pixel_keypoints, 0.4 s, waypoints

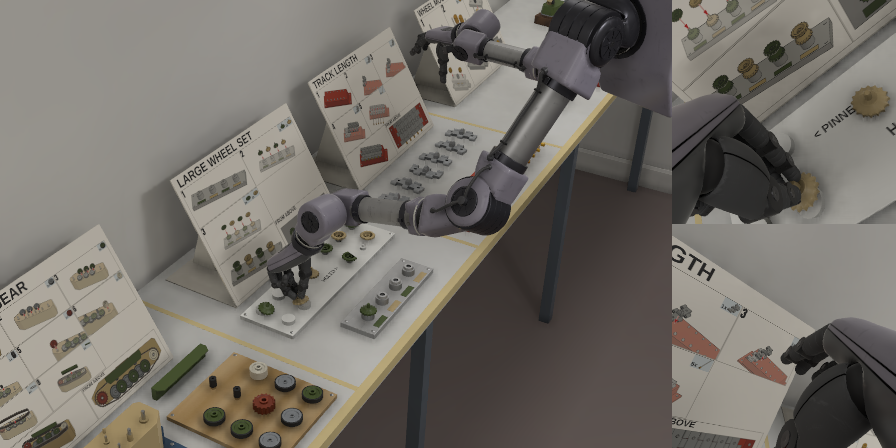R 241 -411 2556, -18 63 75, -55 -70 45, 96, tips 15 -12 123, 26 105 124, 5 106 125, -16 106 122, -40 102 103. L -79 141 2057, 15 89 43, 84 11 -53, 0, tips 14 -40 125, 21 -56 127, 5 -52 124, -11 -40 65, -27 -38 58. Base. Camera 1274, 1 -84 -54

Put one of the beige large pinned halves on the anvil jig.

R604207500 L455511493468589494460586494t502490497i499508497m500502500r500500496l500500496 B500500500
